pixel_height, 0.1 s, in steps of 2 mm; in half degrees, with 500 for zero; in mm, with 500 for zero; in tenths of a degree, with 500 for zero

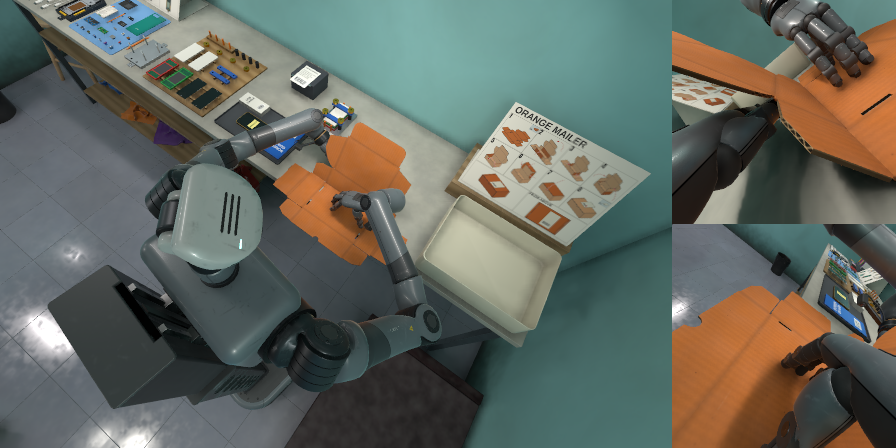R 132 958 506, -4 100 -1, -80 -2 60, 96, tips 17 -13 122, 29 105 124, 6 110 124, -18 107 121. L 113 987 707, 31 93 -21, -76 37 53, 29, tips 62 -102 74, 33 -143 97, 6 -153 102, -22 -143 99. Base. Camera 1775, 9 89 44, 100 -10 0

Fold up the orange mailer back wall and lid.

R346215405498501498500t500500500i500502500m500496501r500500500 L335167389502493502501t503501500i500500499m500501500r500498497 B500500500
